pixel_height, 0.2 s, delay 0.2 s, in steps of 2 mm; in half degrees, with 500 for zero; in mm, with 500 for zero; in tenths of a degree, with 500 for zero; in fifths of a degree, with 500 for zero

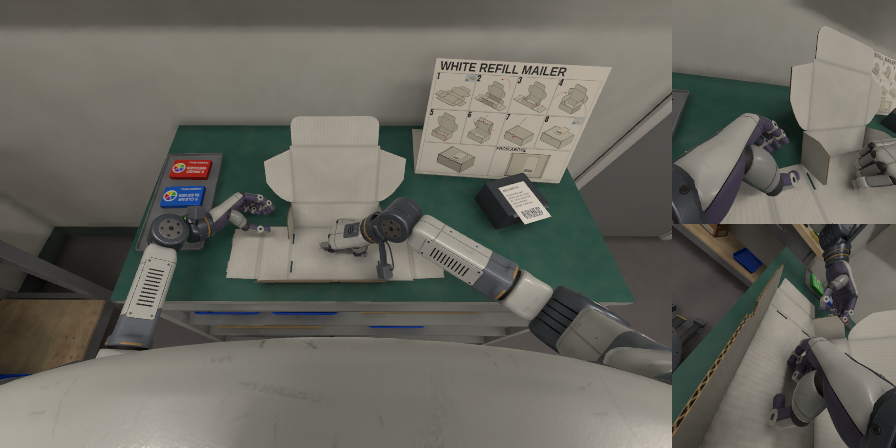R 20 686 312, 0 100 9, -99 -1 14, 30, tips 16 16 107, 16 78 107, 6 44 74, -10 40 66, -22 39 59. L -173 626 382, 80 59 -1, -4 4 -100, 42, tips 15 -18 124, 21 -76 126, 4 -75 125, -13 -76 122, -28 -78 110. Base. Head 0 60. Camera 1485, 0 86 50, 100 0 0

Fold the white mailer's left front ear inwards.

R343254394499500499505t502499500i498509503m500500500r500500500l500500500 L257220430499500503499t500500500i500500500m500500500r500501500l500500500 B500500500
